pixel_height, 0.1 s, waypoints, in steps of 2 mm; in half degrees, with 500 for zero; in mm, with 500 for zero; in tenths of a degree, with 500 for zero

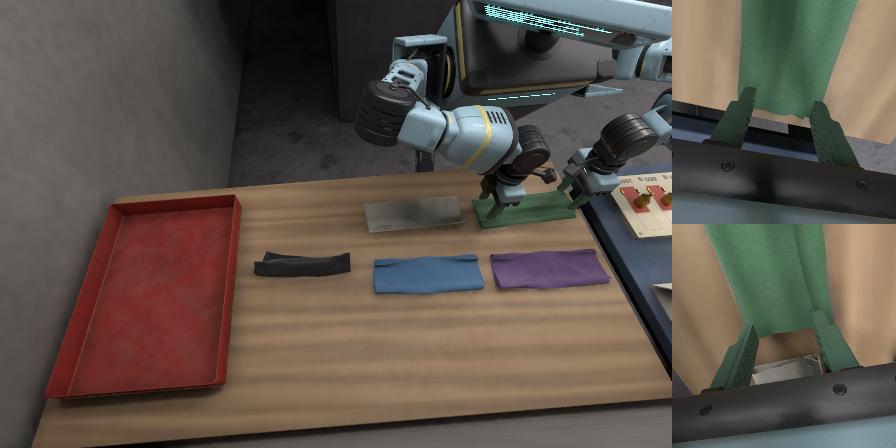R 370 707 461, 0 100 0, 7 0 -100, 52. L 584 707 486, -1 100 -1, -8 1 100, 52. Base. Camera 1597, -3 86 51, 100 4 0

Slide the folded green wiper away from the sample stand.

R487205445500500500499 L568196445500500500500 B497500500
